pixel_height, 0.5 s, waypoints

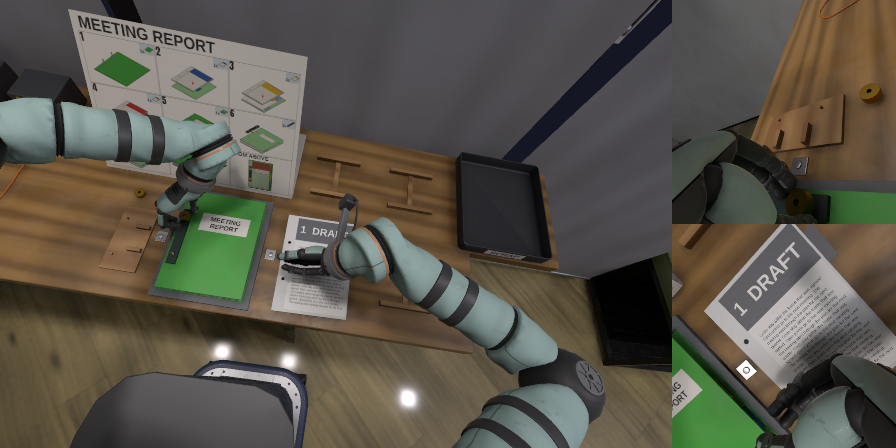R -22 569 188, -93 34 13, 33 94 -5, 15, tips 13 26 104, 18 53 105, 3 53 105. L -237 633 294, 0 100 0, 80 0 60, 25, tips 14 -20 104, 18 -58 105, 3 -58 105. Base. Camera 679, 11 90 42, 99 -12 0

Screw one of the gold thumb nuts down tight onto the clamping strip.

R285258110500500500501t500499500i501500500m500500500 L182215046500500500495t499496500i500504500m501505500
